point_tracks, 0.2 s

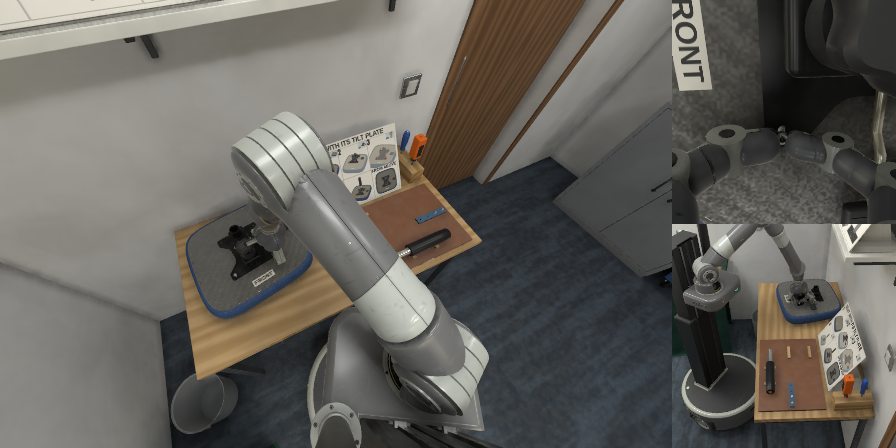R -231 98 935, -15 51 85, -53 -77 37, 3, tips 0 -15 158, 30 101 174, 0 11 161, -30 100 174. Base. Head 5 57. Camera 932, 0 -54 -84
0: (270.0, 234.4, 0.833)
1: (273.7, 252.3, 0.930)
2: (271.0, 247.2, 0.939)
3: (0.000, -0.015, 0.158)
4: (0.030, 0.101, 0.174)
5: (0.000, 0.011, 0.161)
6: (-0.030, 0.100, 0.174)
base: (0.000, 0.000, 0.000)
head: (0.088, 1.003)

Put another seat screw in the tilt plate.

0: (270.1, 234.6, 0.834)
1: (273.6, 252.1, 0.932)
2: (271.2, 247.7, 0.940)
3: (0.000, -0.011, 0.156)
5: (0.000, 0.004, 0.157)
6: (-0.030, 0.101, 0.173)
